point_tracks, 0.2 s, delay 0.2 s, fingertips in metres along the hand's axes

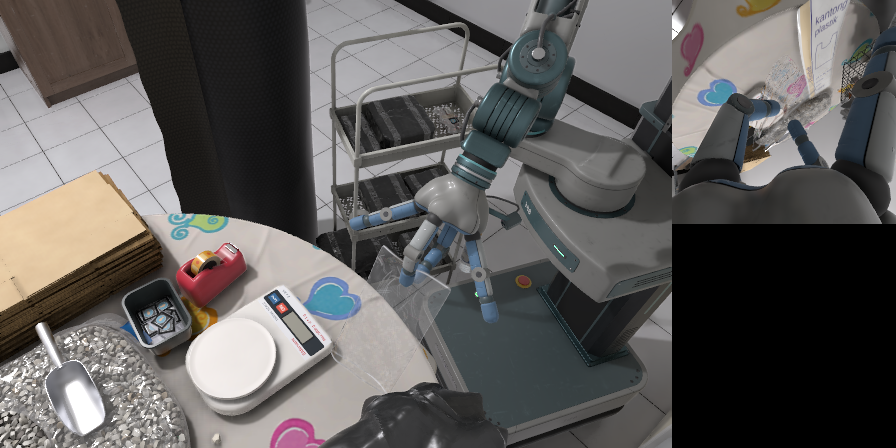R 118 75 773, -44 86 26, -51 0 -86, 22, tips 0 -20 157, 124 0 139, 0 20 158, -124 0 138. Camera 824, -1 -65 -76
0: (453.6, 203.9, 0.742)
1: (418.7, 272.1, 0.791)
2: (408.1, 274.4, 0.755)
3 thumb: (0.000, -0.020, 0.157)
4 index: (0.124, 0.000, 0.139)
5 middle: (0.000, 0.020, 0.158)
6 ring: (-0.124, 0.000, 0.138)

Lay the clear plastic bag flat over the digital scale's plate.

0: (452.1, 204.0, 0.738)
1: (417.1, 272.6, 0.787)
2: (406.3, 274.9, 0.751)
3 thumb: (0.000, -0.020, 0.158)
4 index: (0.123, 0.000, 0.138)
5 middle: (0.000, 0.021, 0.158)
